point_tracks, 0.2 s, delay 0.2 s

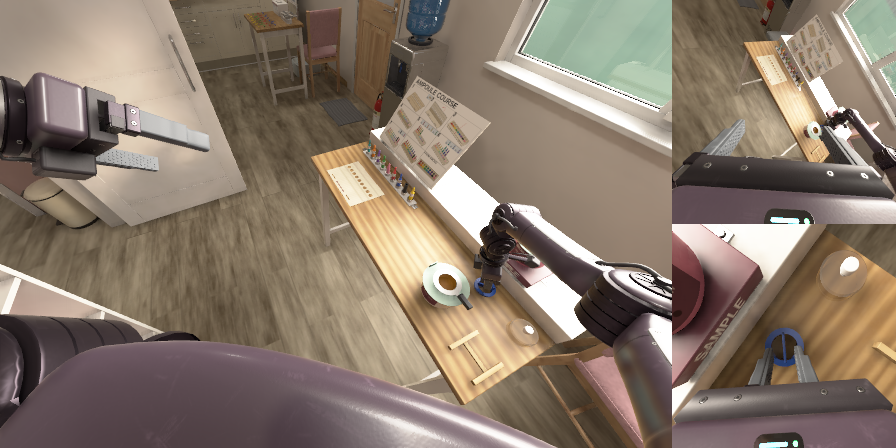R 487 182 760, 31 68 66, -42 72 -55, 29. L -217 -93 312, 47 -3 88, 88 -10 -47, 110. Base. Camera 768, 0 -60 -80
0: (491.7, 257.8, 0.680)
1: (487.6, 273.3, 0.773)
2: (486.5, 286.4, 0.746)
10: (19.1, 119.2, 0.206)
11: (199.4, 139.0, 0.281)
12: (144.9, 162.8, 0.342)
base: (0.000, 0.000, 0.000)

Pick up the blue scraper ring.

0: (490.6, 262.8, 0.695)
1: (486.6, 280.9, 0.780)
2: (486.1, 286.3, 0.769)
10: (19.1, 119.4, 0.206)
11: (199.4, 139.1, 0.281)
12: (144.9, 162.7, 0.343)
